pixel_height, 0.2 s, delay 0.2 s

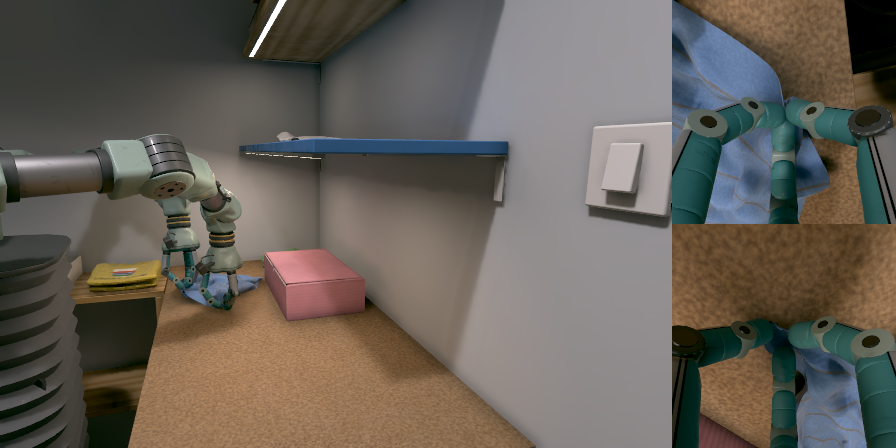R -274 373 986, -1 100 1, -70 -1 72, 13, tips 0 -18 143, 11 6 142, -11 6 142. L -395 350 1062, 12 98 -18, -84 0 -54, 0, tips 0 10 143, 5 -4 142, -5 -3 142. Base. Camera 385, 0 17 99, 100 -1 0

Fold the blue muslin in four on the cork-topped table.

R223304008500500500500t500501502i501500502m499501503 L184284036500500500507t500484491i482511486m518511486 B500500500
